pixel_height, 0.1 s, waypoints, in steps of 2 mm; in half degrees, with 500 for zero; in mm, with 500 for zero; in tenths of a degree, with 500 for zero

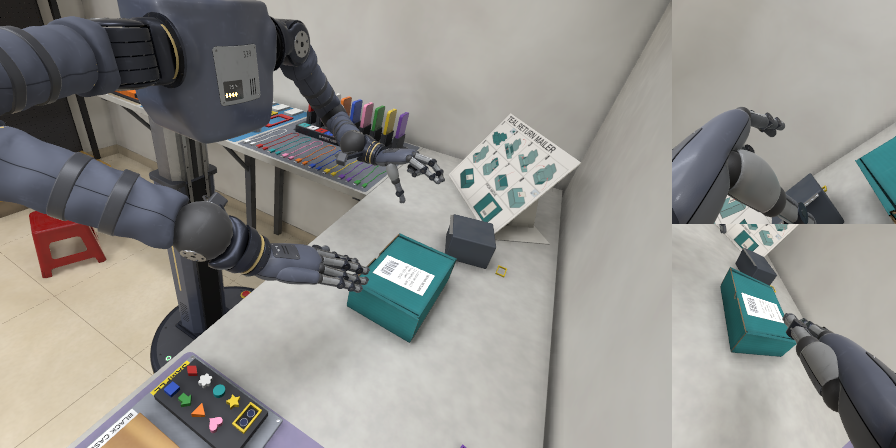R -2 430 416, 23 97 8, 91 -24 35, 29, tips 55 104 75, 27 143 98, 4 153 102, -17 142 101, -40 123 85. L 254 390 764, 63 64 -44, -51 77 39, 96, tips 15 12 123, 24 -106 124, 6 -106 126, -10 -40 66, -21 -39 59. Base. Camera 1414, 7 56 83, 99 -12 0

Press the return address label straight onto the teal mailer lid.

done
